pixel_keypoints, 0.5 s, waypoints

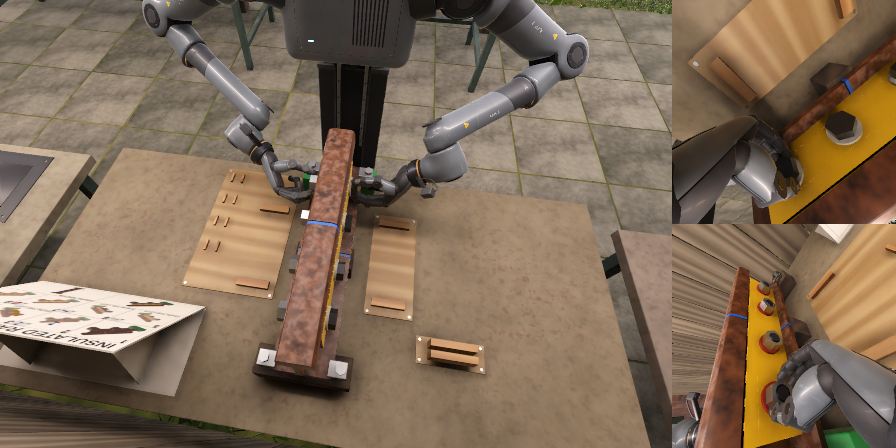R -66 -104 853, 99 13 -9, -13 99 4, 30, tips 16 23 123, 26 70 124, 6 69 124, -13 40 61. L 53 -86 843, -99 -13 9, -1 -56 -83, 28, tips 18 -23 123, 25 -66 125, 6 -71 125, -13 -41 60. Base. Camera 795, 0 -51 -86

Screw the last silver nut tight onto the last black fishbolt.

R427430502473431488474445519t504530490i499487497m500485494r500501496 L568458503520438520519458483t502468489i499514496m500515494r500499497 B500500500
